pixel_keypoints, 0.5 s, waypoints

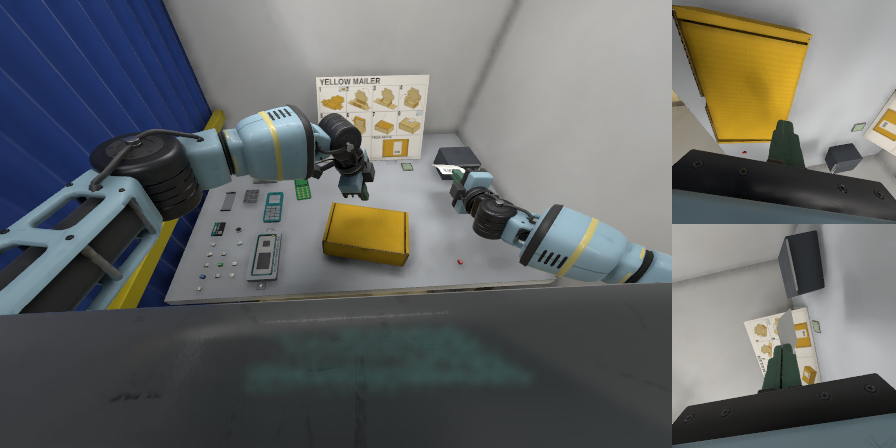R 351 -145 655, 2 -64 77, -2 77 64, 0. L 78 -78 614, 35 45 82, 21 -89 40, 0. Base. Camera 1436, 0 -61 -79

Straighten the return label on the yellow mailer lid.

R592500399583450406580464418 L519414493532453494532462493
